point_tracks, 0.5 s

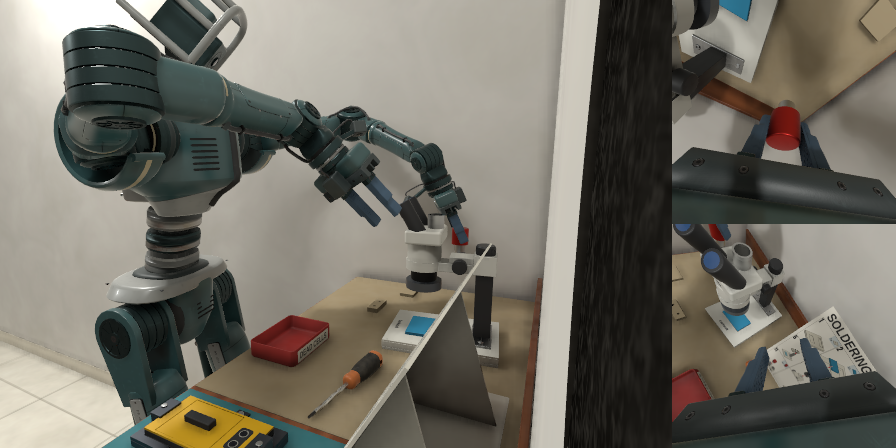R 82 -18 701, 69 70 20, 56 -33 -76, 44. L 308 29 992, 43 90 11, 13 -18 98, 38. Base. Camera 418, -2 -98 -18
0: (334.8, 162.3, 0.677)
1: (370.7, 218.7, 0.726)
2: (394.7, 205.7, 0.676)
10: (440.4, 190.8, 0.979)
11: (458.0, 232.6, 1.020)
12: (462.1, 237.5, 0.963)
base: (0.000, 0.000, 0.000)

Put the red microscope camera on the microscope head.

0: (334.8, 162.5, 0.677)
1: (370.7, 218.9, 0.726)
2: (394.6, 205.9, 0.677)
10: (457.4, 141.0, 0.946)
11: (478.1, 187.7, 0.950)
12: (476.7, 188.5, 0.933)
